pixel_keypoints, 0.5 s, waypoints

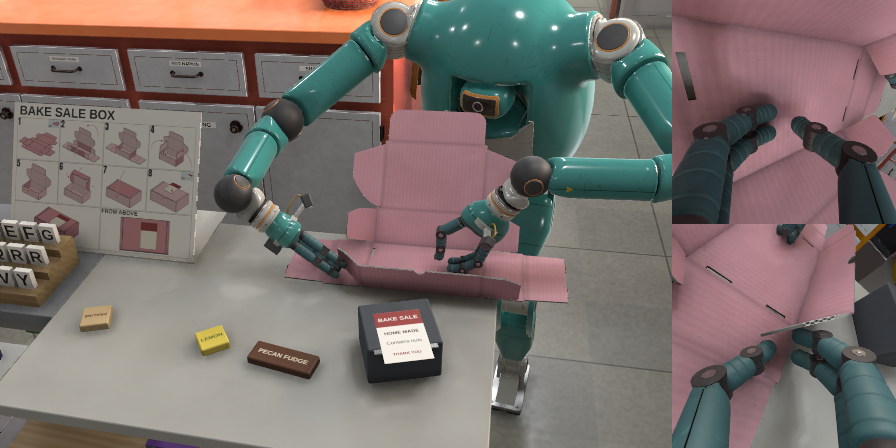R -3 80 1341, 80 58 13, 13 3 -99, 14, tips 0 -16 146, 12 16 147, -12 14 146. L 215 66 1354, -53 63 56, -82 -55 -16, 13, tips 0 15 145, 12 -15 147, -12 -15 147. Base. Camera 1600, -5 -83 -55

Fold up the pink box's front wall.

R459496512509545514510550519t500500500i500498500m500501500 L650500504600549503621569505t500500500i500485504m500481505 B500500500
